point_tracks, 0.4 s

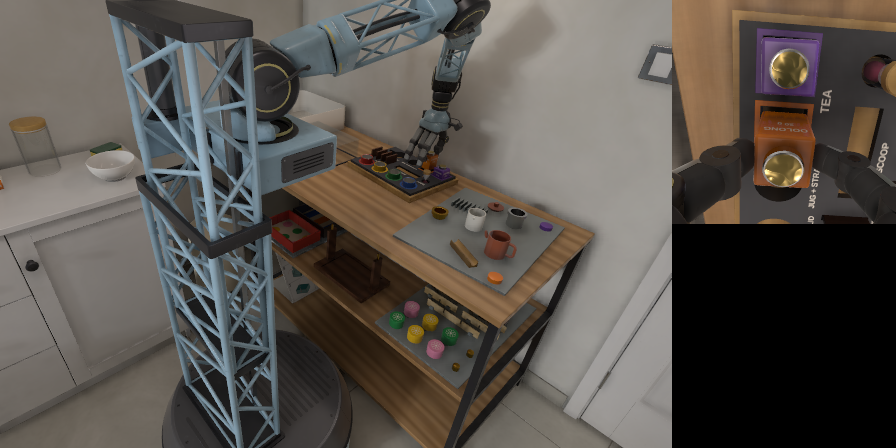R 357 -263 1560, -5 83 56, -78 32 -54, 38, tips 0 -32 175, 30 95 176, 0 29 178, -30 98 176. Base. Camera 1499, 5 -83 -55
0: (435.5, 122.6, 1.493)
1: (434.5, 151.5, 1.576)
2: (424.4, 155.0, 1.544)
3: (0.000, -0.032, 0.175)
4: (0.030, 0.095, 0.176)
5: (0.000, 0.029, 0.178)
6: (-0.030, 0.098, 0.176)
base: (0.000, 0.000, 0.000)

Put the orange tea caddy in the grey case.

0: (434.6, 125.1, 1.503)
1: (432.7, 154.4, 1.580)
2: (425.2, 156.9, 1.556)
3: (0.000, -0.019, 0.171)
5: (0.000, 0.009, 0.172)
6: (-0.030, 0.098, 0.175)
